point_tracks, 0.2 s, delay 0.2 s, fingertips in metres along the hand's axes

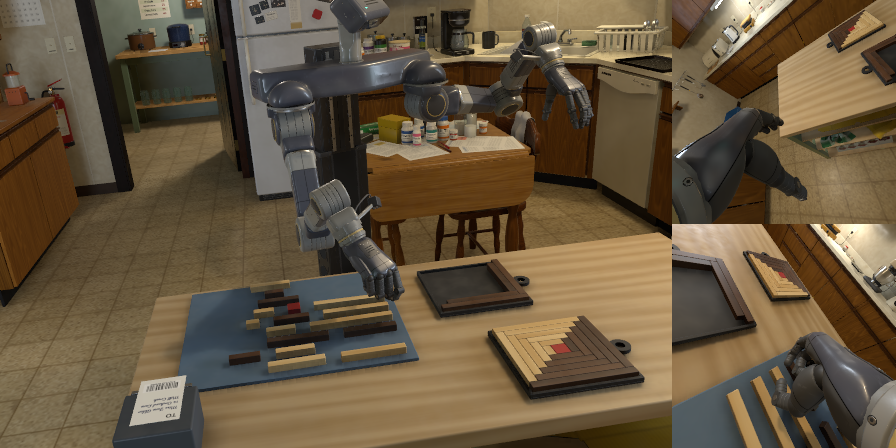R 99 157 1292, 12 90 42, 67 24 -70, 11, tips 17 29 107, 17 65 108, 6 43 74, -10 40 66, -22 39 59. L 598 -275 1629, 7 92 38, -42 -32 85, 96, tips 15 12 123, 21 -106 124, 4 -106 125, -13 -107 122, -28 -104 102. Base. Camera 696, -8 -92 -38
0: (376.9, 247.0, 1.242)
1: (376.5, 295.1, 1.303)
2: (387.1, 299.8, 1.281)
3 thumb: (0.017, 0.029, 0.107)
4 index: (0.017, 0.065, 0.108)
5 middle: (0.006, 0.043, 0.074)
6 ring: (-0.010, 0.040, 0.066)
7 little: (-0.022, 0.039, 0.059)
10: (563.1, 73.5, 1.583)
11: (544.5, 115.7, 1.678)
12: (576.5, 123.3, 1.580)
13 thumb: (0.015, 0.012, 0.123)
14 index: (0.021, -0.106, 0.124)
15 middle: (0.004, -0.106, 0.125)
16 ring: (-0.013, -0.107, 0.122)
17 little: (-0.028, -0.104, 0.102)
base: (0.000, 0.000, 0.000)

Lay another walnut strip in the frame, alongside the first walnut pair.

0: (322.5, 261.0, 1.204)
1: (327.4, 309.7, 1.265)
2: (332.6, 316.7, 1.238)
3 thumb: (0.018, 0.028, 0.106)
7 little: (-0.021, 0.039, 0.059)
